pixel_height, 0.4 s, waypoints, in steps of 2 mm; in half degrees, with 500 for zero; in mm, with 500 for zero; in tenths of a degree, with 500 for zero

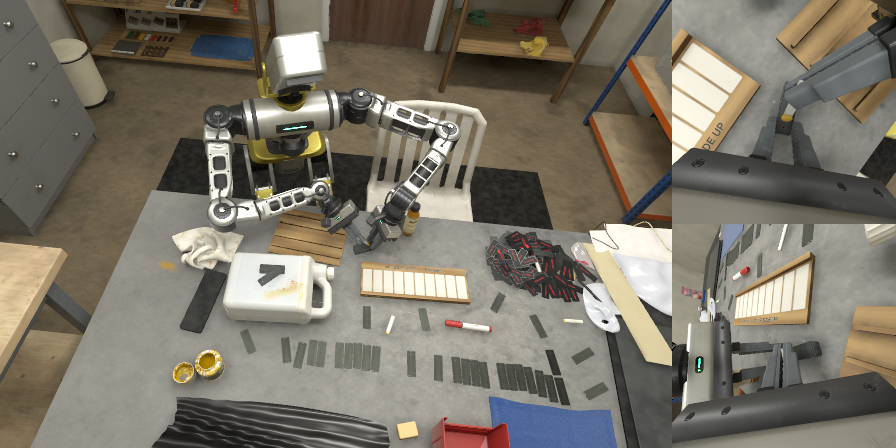R 125 1081 730, 67 61 -43, -74 63 -25, 1. L 169 1112 741, -33 94 -11, -32 0 95, 23. Base. Camera 1848, 4 81 59, 100 -4 0

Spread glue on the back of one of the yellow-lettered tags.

R349241382500500501499 L372241367500500500477 B500500500
